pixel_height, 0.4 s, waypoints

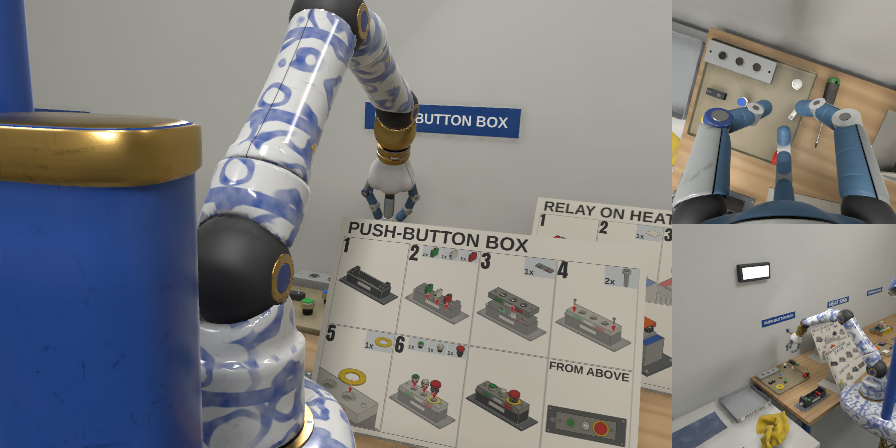R 112 267 1185, 2 88 47, 80 27 -54, 32, tips 0 -24 146, 21 12 146, -20 12 146. Base. Camera 468, 1 23 97, 100 -3 0

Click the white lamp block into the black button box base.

R397237162464509507501t500500500i500500500m500500500 B500499500
